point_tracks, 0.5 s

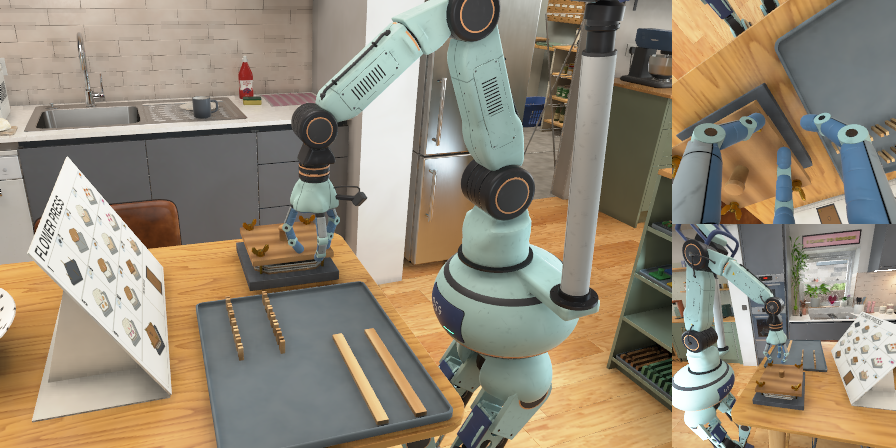R -44 48 1144, -1 91 41, -66 30 -69, 46, tips 0 -33 147, 26 15 147, -26 15 147. Base. Camera 1545, 2 -91 -40
0: (313.3, 191.3, 1.095)
1: (324.4, 241.5, 1.167)
2: (302.0, 252.1, 1.122)
3: (0.000, -0.033, 0.147)
4: (0.026, 0.015, 0.147)
5: (-0.026, 0.015, 0.147)
base: (0.000, 0.000, 0.000)

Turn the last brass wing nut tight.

0: (301.0, 189.0, 1.107)
1: (312.2, 239.2, 1.177)
2: (290.4, 249.1, 1.134)
3: (0.000, -0.029, 0.146)
